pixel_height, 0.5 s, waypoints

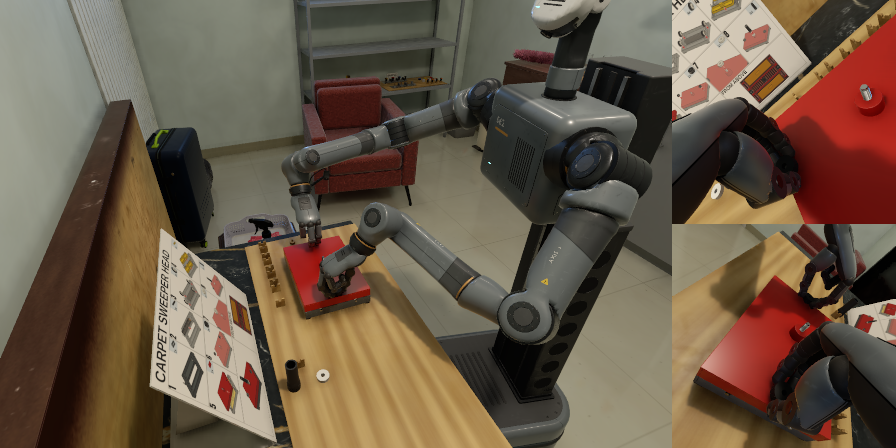R -86 670 920, 0 100 1, 25 1 -97, 17, tips 16 28 124, 25 61 125, 6 61 124, -13 41 58. L -15 670 708, 1 100 -1, 97 -1 25, 15, tips 18 -32 123, 25 -64 124, 6 -63 125, -14 -43 56. Base. Camera 748, -2 56 83, 100 3 0

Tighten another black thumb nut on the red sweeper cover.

R312238078500625501485t502516495i499491497m500493497r500502498 L337287079501626500486t501486495i499506498m500508497r500500500 B500500500
